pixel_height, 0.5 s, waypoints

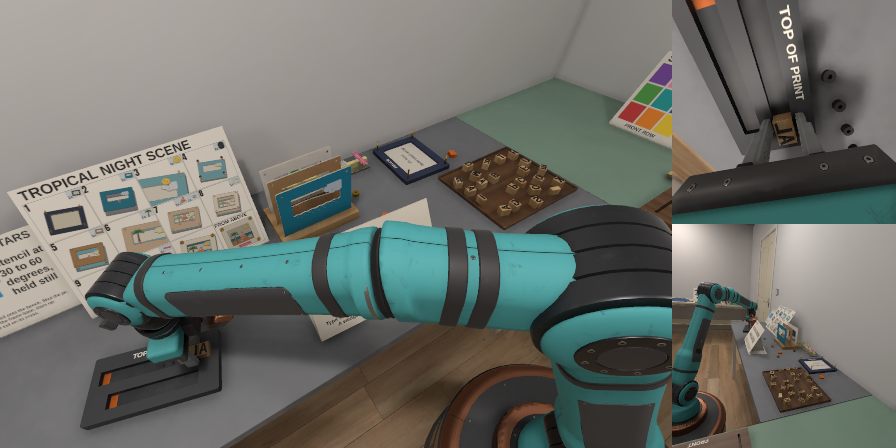R -312 600 244, 0 100 0, -26 0 97, 33. Base. Camera 632, -4 73 68, 100 6 0

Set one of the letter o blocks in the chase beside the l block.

R208325072499485496500 B500500500
